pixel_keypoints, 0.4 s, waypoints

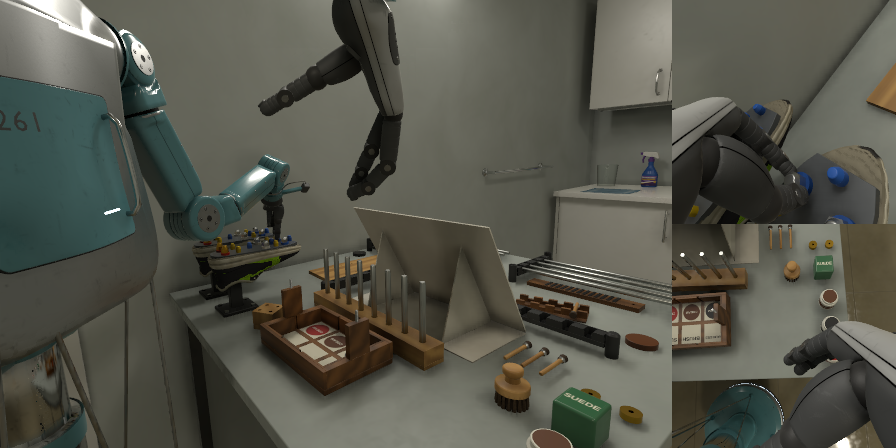R -20 -79 385, -66 61 44, 74 63 22, 96, tips 15 -12 123, 21 106 124, 4 106 125. L -178 33 1135, 4 98 18, 34 16 -93, 2, tips 15 -34 124, 16 -59 125, 7 -44 67. Base. Camera 416, -4 -98 -18

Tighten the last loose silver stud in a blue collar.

R566238501t500500500i500500500 L437455502439515506441514498t504472488i506529486m500500496 B500500500
